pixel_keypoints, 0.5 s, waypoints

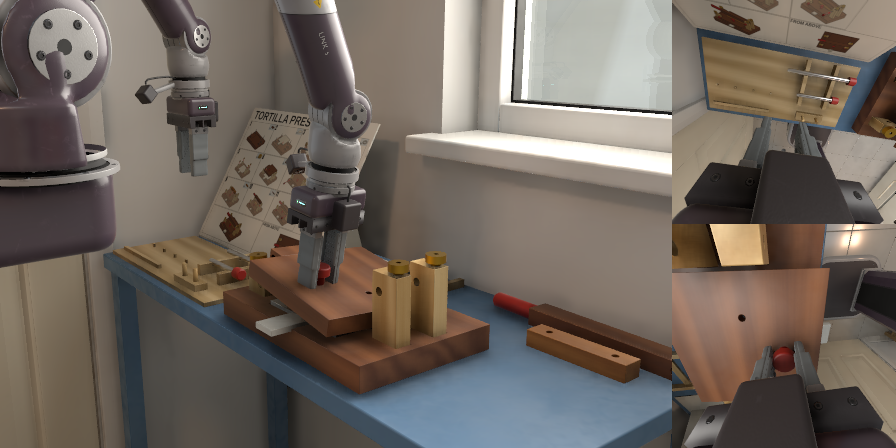R -23 69 1018, -13 94 31, -71 13 -69, 29. L -251 -100 1325, 0 97 24, 59 19 -78, 36. Base. Camera 409, -1 -97 -24

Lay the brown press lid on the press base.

R495447506496569502474577508 L354311500 B500500500
